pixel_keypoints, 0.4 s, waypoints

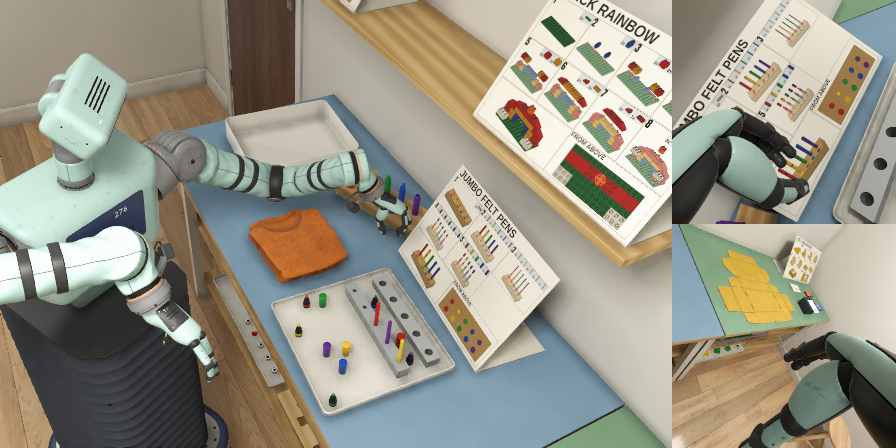R -230 209 1058, -5 74 67, 81 42 -41, 81, tips 13 -10 103, 18 89 104, 3 90 105. L 132 17 1603, -2 75 66, -100 -2 0, 22, tips 12 -22 104, 18 -57 106, 3 -57 105. Base. Camera 2064, 5 -74 -67

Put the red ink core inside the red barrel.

R346622500 L548544454532596458554602456t500500500i500500500m500501500 B500500500
